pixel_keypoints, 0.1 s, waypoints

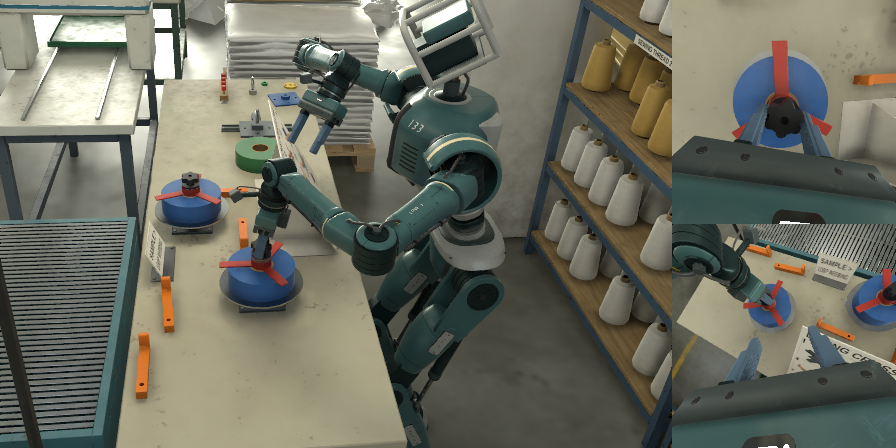R -77 -193 1793, -47 88 2, -72 -40 57, 66. L -173 53 1739, -24 79 56, 13 -54 83, 44. Base. Camera 1139, 6 -84 -54

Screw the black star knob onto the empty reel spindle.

R490313500478387501456371499 L435473502428525500422545504 B500500500
